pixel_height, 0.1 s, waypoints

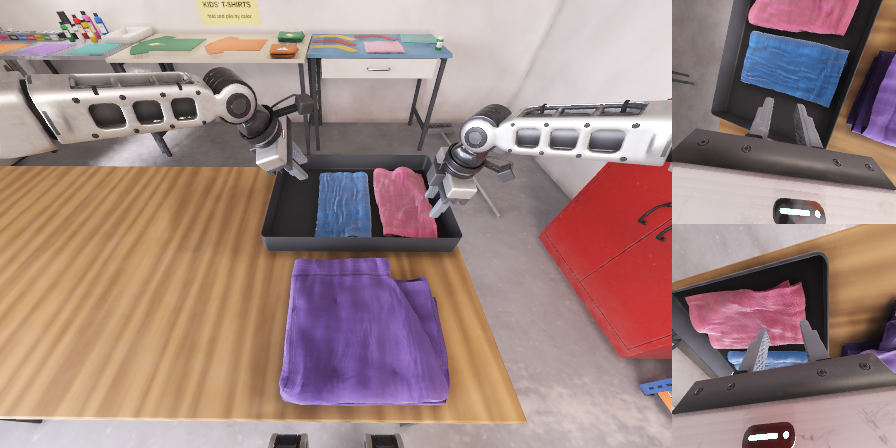R 226 402 426, -8 98 20, -1 20 -98, 44. L -76 324 458, 38 85 37, 7 37 -93, 30. Base. Head 0 48. Camera 519, 0 74 67, 100 0 0

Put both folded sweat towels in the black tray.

R438201117492500502506 L300166195500500501500 B500500500
